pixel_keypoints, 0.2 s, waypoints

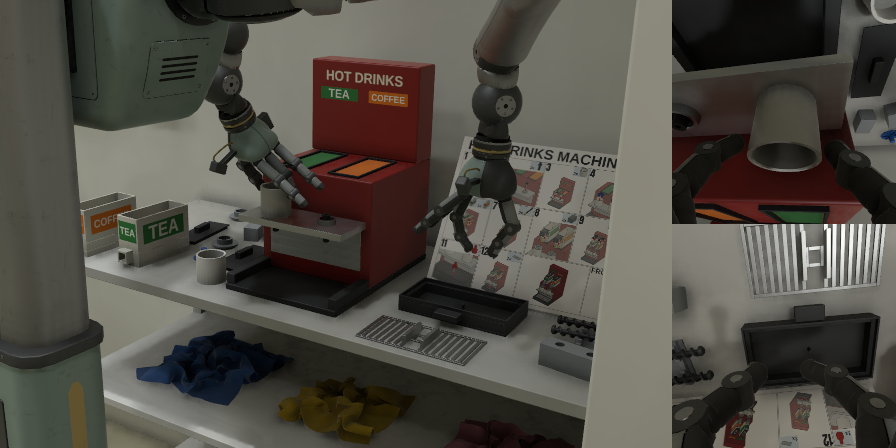R 235 34 1323, -5 95 31, -84 -21 50, 25, tips 0 -22 145, 23 103 129, 0 21 146, -23 103 129. L -112 -66 1481, 35 73 60, -71 -22 67, 63, tips 0 41 145, 23 -102 129, 0 -39 147, -23 -102 129. Base. Camera 576, 2 -95 -30

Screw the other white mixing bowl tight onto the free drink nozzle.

R651423500654534501631525499t500500500i500500500m500500500r500500500 L409354494422427493450438495t500500500i500499500r500500500 B500500500
